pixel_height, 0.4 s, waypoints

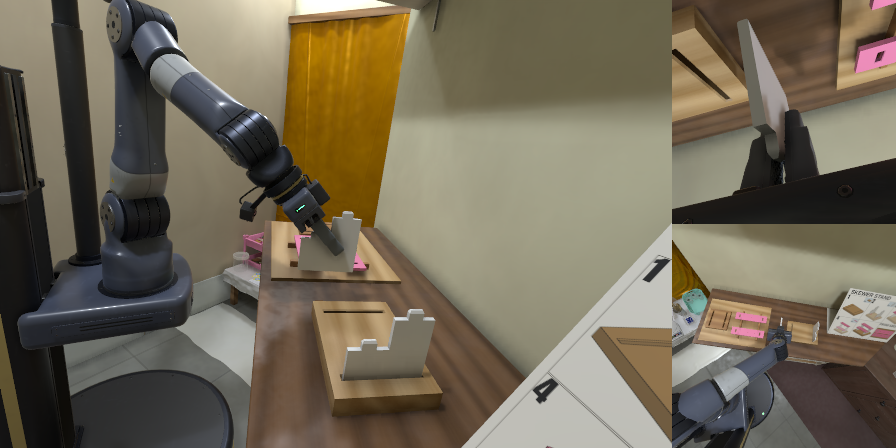R 23 192 518, 67 73 13, -19 1 98, 6. Base. Camera 301, 4 28 96, 99 -13 0

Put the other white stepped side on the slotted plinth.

R338272100500500498494
